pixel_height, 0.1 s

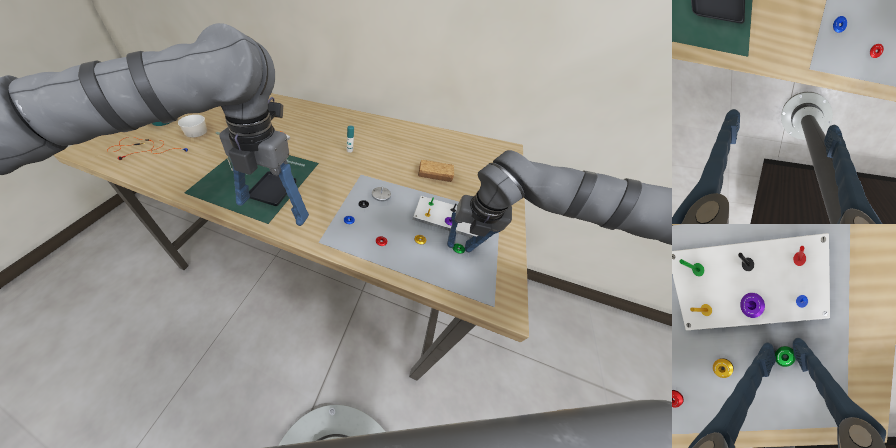R 325 546 419, 6 98 17, 94 0 -34, 27. L -129 372 376, 0 100 0, 92 0 -39, 124. Camera 562, 0 75 66, 100 0 0

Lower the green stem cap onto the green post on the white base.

R460241018500507500496 L271206190
